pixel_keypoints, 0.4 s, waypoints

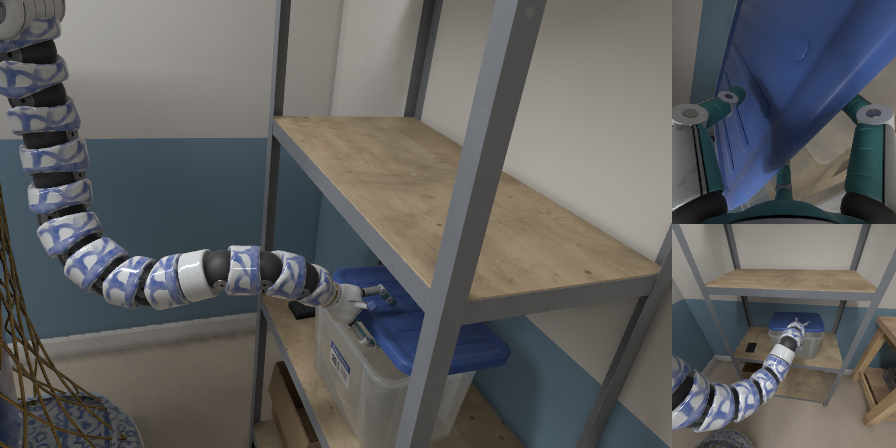R 90 219 1245, 66 45 60, -63 77 11, 95, tips 0 -56 147, 48 28 147, -48 28 147. Camera 972, 11 -89 -44

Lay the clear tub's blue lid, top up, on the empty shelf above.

R507617507556617504530667506t500505500i495497500m505497500
